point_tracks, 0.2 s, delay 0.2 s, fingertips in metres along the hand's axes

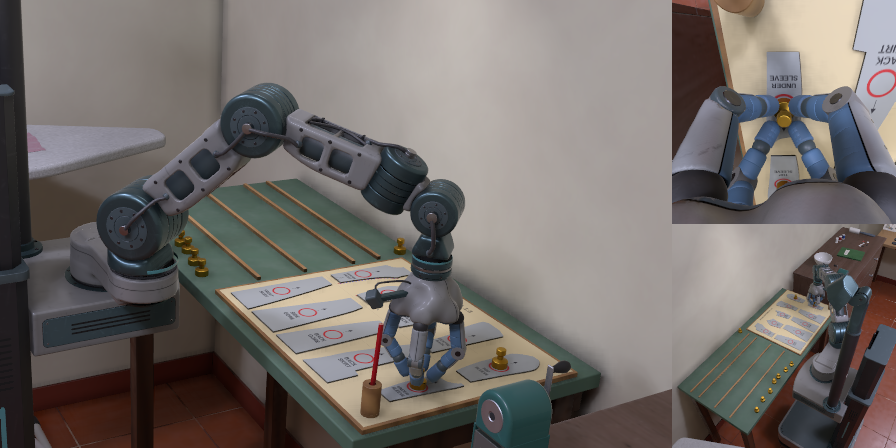R 128 220 1519, -7 93 36, 25 -33 91, 22, tips 0 -21 157, 20 0 157, 0 20 157, -20 0 157. Base. Camera 770, 7 -93 -35
0: (427.0, 296.1, 1.476)
1: (416.4, 373.8, 1.500)
2: (421.2, 361.1, 1.538)
3 thumb: (0.000, -0.021, 0.157)
4 index: (0.020, 0.000, 0.157)
5 middle: (0.000, 0.020, 0.157)
6 ring: (-0.020, 0.000, 0.157)
base: (0.000, 0.000, 0.000)

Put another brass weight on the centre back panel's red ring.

0: (419.6, 276.1, 1.483)
1: (408.7, 354.9, 1.504)
2: (414.6, 340.6, 1.549)
3 thumb: (0.000, -0.024, 0.157)
4 index: (0.024, 0.000, 0.157)
5 middle: (0.000, 0.024, 0.157)
6 ring: (-0.024, 0.000, 0.157)
